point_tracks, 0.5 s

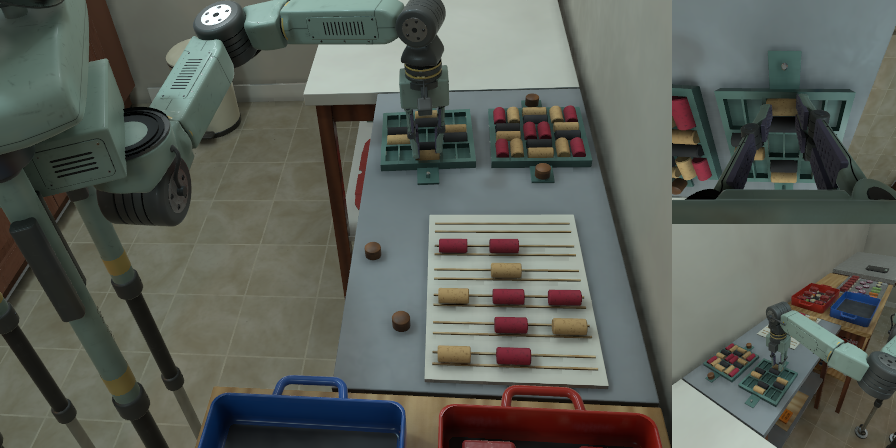R 170 -151 1269, 13 74 66, -99 4 15, 29. Base. Camera 795, -11 -74 -66
0: (423.2, 86.3, 1.189)
1: (439.2, 141.5, 1.265)
2: (413.0, 143.0, 1.272)
base: (0.000, 0.000, 0.000)

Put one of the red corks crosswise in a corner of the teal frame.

0: (430.2, 89.7, 1.114)
1: (453.6, 148.0, 1.188)
2: (411.3, 149.9, 1.199)
